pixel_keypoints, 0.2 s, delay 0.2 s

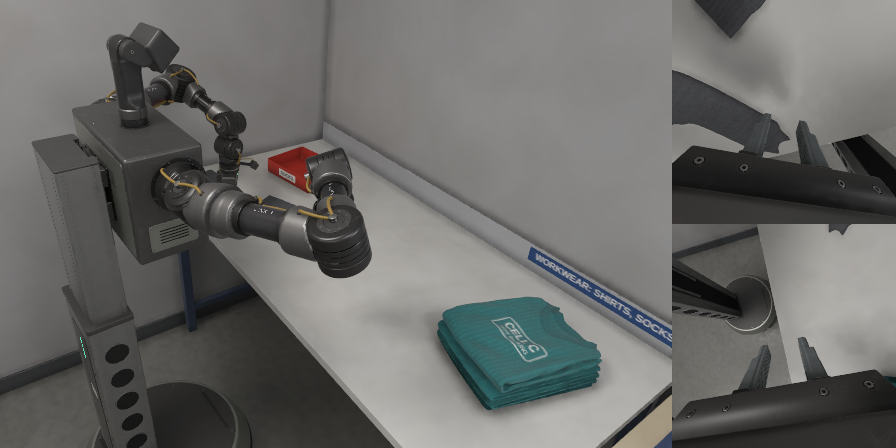R -55 63 1345, -25 64 73, 81 -27 52, 39. L -369 -82 1913, -6 84 53, 9 54 -84, 36. Base. Camera 1046, 6 -84 -53

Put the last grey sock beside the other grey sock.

R488490500467541500487531500 L378423512379473511380461511 B500500500
